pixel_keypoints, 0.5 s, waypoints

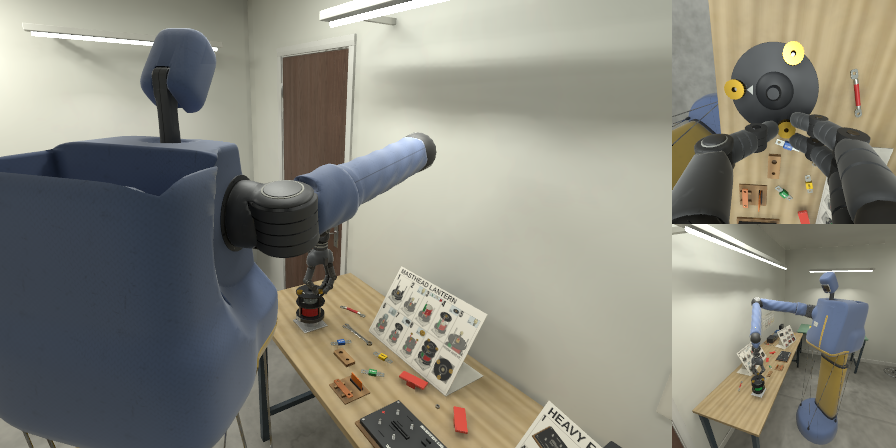R -66 261 1554, -3 95 31, 84 -15 52, 14, tips 0 -19 175, 15 17 177, -15 18 177. Base. Camera 1780, 3 -95 -32

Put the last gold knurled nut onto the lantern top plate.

R484555502480595508485595497t500506498i500495499m500495498 B500500500
